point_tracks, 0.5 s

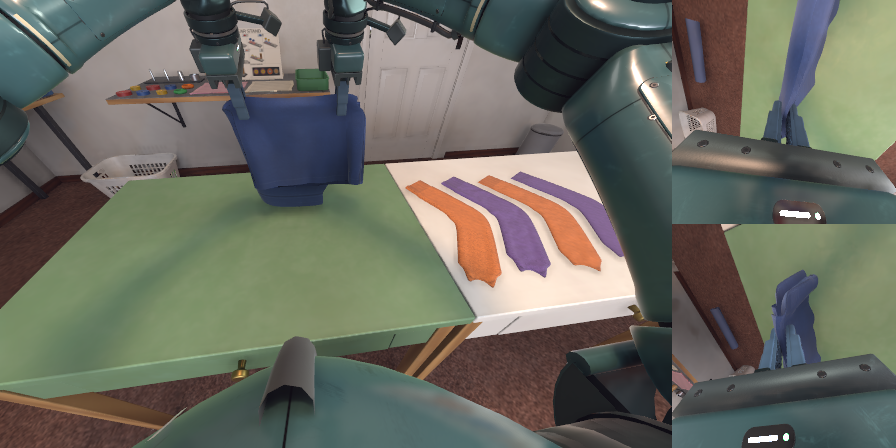R 10 -249 474, -3 49 87, 15 86 -48, 8. L -187 -228 450, -5 49 87, 14 86 -48, 8. Base. Head -9 43. Camera 552, 0 -73 -68
0: (343.2, 36.5, 0.370)
1: (338.7, 101.5, 0.481)
2: (340.8, 109.7, 0.467)
10: (217.5, 36.5, 0.345)
11: (241.5, 113.5, 0.443)
12: (242.3, 105.0, 0.456)
base: (0.000, 0.000, 0.000)
head: (-0.149, 0.752)

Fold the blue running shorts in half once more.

0: (340.1, 35.3, 0.392)
1: (336.3, 96.9, 0.503)
2: (337.9, 103.8, 0.492)
10: (221.2, 34.7, 0.366)
11: (243.7, 106.6, 0.468)
12: (244.2, 99.4, 0.478)
